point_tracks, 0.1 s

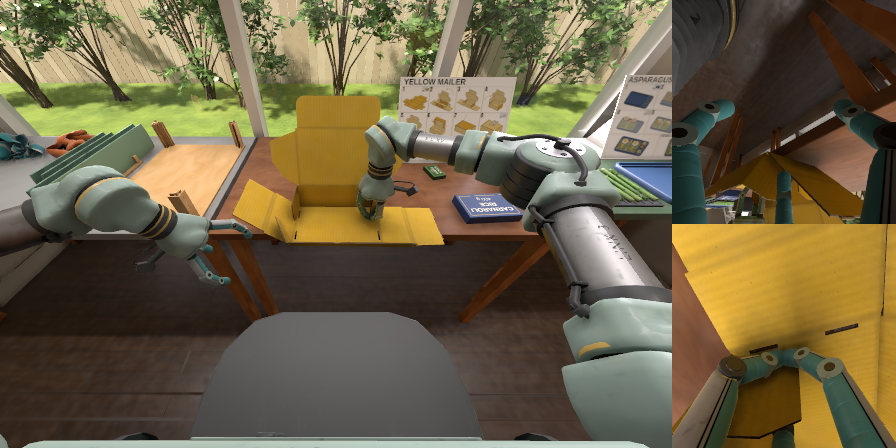R 106 -24 664, -1 68 73, -73 49 -47, 0, tips 0 -7 145, 5 2 146, -9 4 146. L -258 70 524, 32 45 84, -90 -13 42, 112, tips 0 64 147, 55 -32 147, -55 -32 147. Base. Head 0 46. Camera 1223, 0 -70 -72
0: (376.6, 182.0, 0.577)
1: (373.0, 213.4, 0.669)
2: (368.6, 216.7, 0.660)
3: (0.000, -0.007, 0.145)
4: (0.005, 0.002, 0.146)
5: (-0.009, 0.004, 0.146)
10: (178.6, 231.5, 0.424)
11: (206.2, 247.8, 0.551)
12: (245.6, 258.4, 0.497)
13: (0.000, 0.064, 0.147)
14: (0.055, -0.032, 0.147)
15: (-0.055, -0.032, 0.147)
base: (0.000, 0.000, 0.000)
head: (0.001, 0.803)

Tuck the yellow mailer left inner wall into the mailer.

0: (375.7, 187.7, 0.592)
1: (373.8, 217.2, 0.686)
2: (367.1, 222.2, 0.671)
3: (0.000, 0.008, 0.137)
4: (-0.014, -0.008, 0.132)
5: (0.015, -0.009, 0.132)
10: (182.6, 228.3, 0.455)
11: (209.1, 242.7, 0.587)
12: (248.0, 251.4, 0.527)
13: (0.000, 0.068, 0.147)
14: (0.059, -0.034, 0.147)
15: (-0.058, -0.033, 0.147)
